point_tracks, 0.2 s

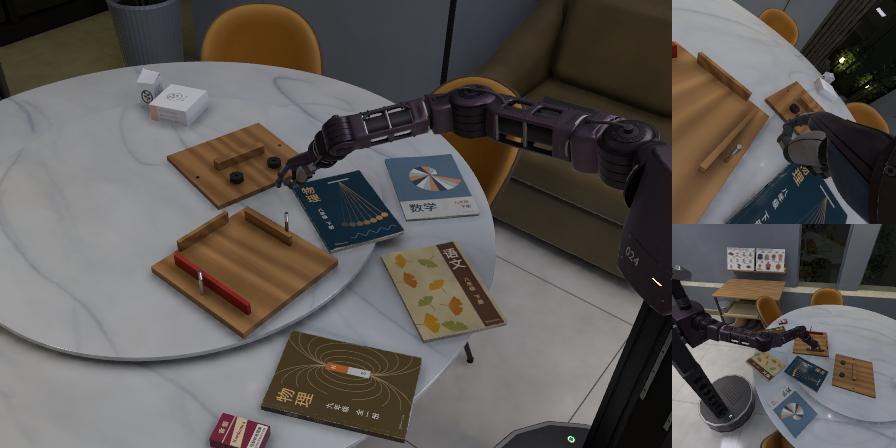R -80 -69 1522, -5 80 60, -74 -43 52, 0, tips 28 65 80, 24 92 102, 4 34 54, -8 31 49, -19 31 46. Base. Camera 1020, 2 -77 -63
0: (299.2, 143.7, 1.451)
1: (301.7, 193.3, 1.517)
2: (295.1, 189.6, 1.528)
3: (0.028, 0.065, 0.080)
4: (0.024, 0.092, 0.102)
5: (0.004, 0.034, 0.054)
6: (-0.008, 0.031, 0.049)
7: (-0.019, 0.031, 0.046)
base: (0.000, 0.000, 0.000)

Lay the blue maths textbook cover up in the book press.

0: (299.3, 143.5, 1.452)
1: (301.8, 193.1, 1.518)
2: (295.3, 189.4, 1.529)
3: (0.028, 0.066, 0.080)
6: (-0.009, 0.032, 0.050)
7: (-0.018, 0.031, 0.046)
base: (-0.015, 0.040, 0.006)
